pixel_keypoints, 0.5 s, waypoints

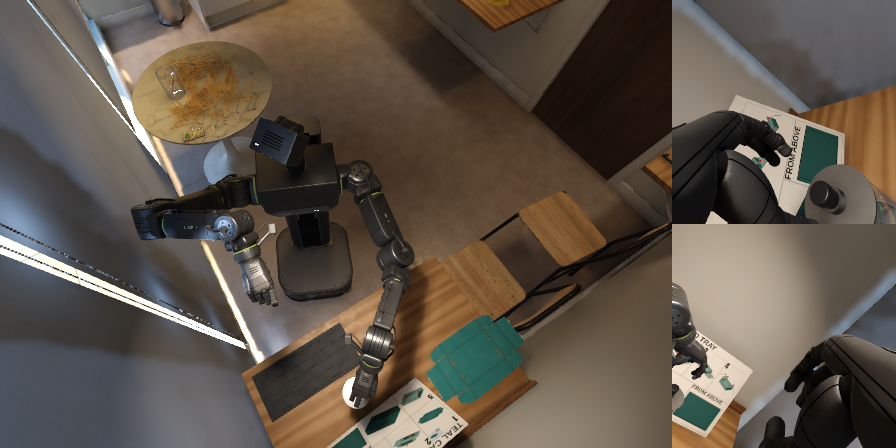R -154 181 845, 19 73 66, 38 56 -74, 15, tips 14 20 90, 14 59 92, 5 37 62, -8 34 55, -18 33 50. L 67 474 1001, 1 52 85, 33 -81 49, 56, tips 13 -5 104, 20 -73 105, 5 -74 105, -8 -33 55, -18 -32 50. Base. Camera 2205, 0 -42 -91

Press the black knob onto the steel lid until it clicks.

R422561500435599503440617497t500500500i500499500m500500500l500501499 L525680498526689490518730470t500500500i500500500m500500500r500500500l500500500 B500500500
